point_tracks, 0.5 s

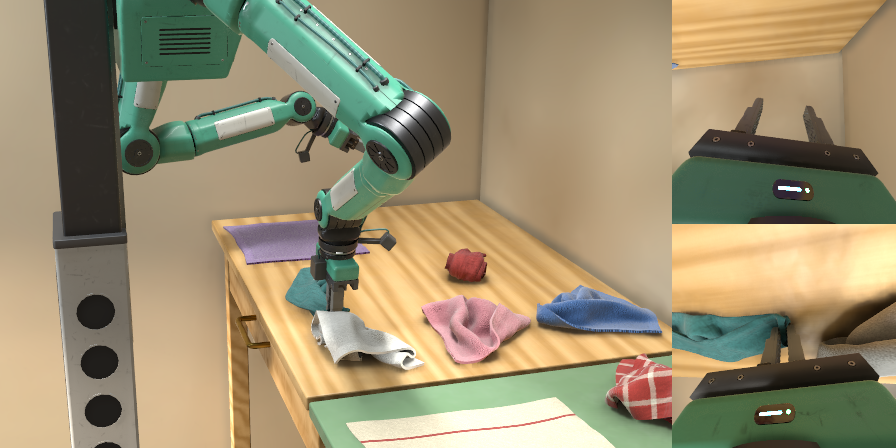R -4 161 1800, -5 91 41, 31 41 -86, 11. L 93 -173 2221, 86 38 34, -11 -50 86, 60. Base. Camera 846, 0 -95 -30
0: (336.5, 252.3, 1.750)
1: (330.4, 307.1, 1.813)
2: (335.6, 315.3, 1.787)
10: (330.5, 124.4, 2.181)
11: (373.9, 138.8, 2.255)
12: (379.1, 154.4, 2.187)
base: (0.000, 0.000, 0.000)

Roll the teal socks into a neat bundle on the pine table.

0: (335.2, 252.7, 1.753)
1: (330.0, 308.4, 1.813)
2: (333.7, 314.4, 1.794)
10: (330.5, 124.3, 2.180)
11: (373.9, 138.7, 2.255)
12: (379.1, 154.3, 2.186)
